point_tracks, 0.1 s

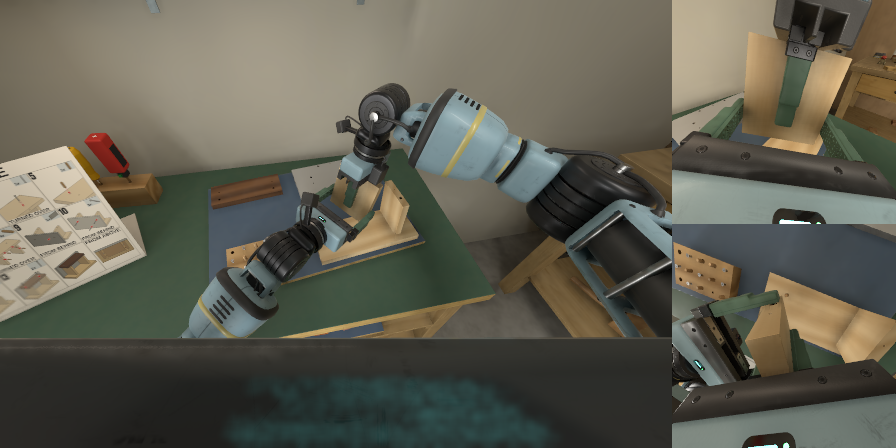R 37 -58 573, -21 65 73, 61 -49 62, 18. L 33 -50 576, 61 -52 60, 76 59 -27, 100. Base. Head 0 50. Camera 584, 0 -64 -77
0: (367.5, 153.1, 0.486)
1: (346.4, 201.5, 0.562)
2: (355.9, 194.4, 0.585)
10: (314.7, 229.3, 0.504)
11: (370.2, 216.6, 0.560)
12: (329.6, 187.1, 0.592)
base: (0.000, 0.000, 0.000)
head: (-0.001, 0.873)

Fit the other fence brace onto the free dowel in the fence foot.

0: (366.8, 153.3, 0.485)
1: (348.1, 200.2, 0.566)
2: (353.2, 196.3, 0.578)
10: (315.1, 229.0, 0.505)
11: (368.7, 215.0, 0.562)
12: (331.5, 188.0, 0.592)
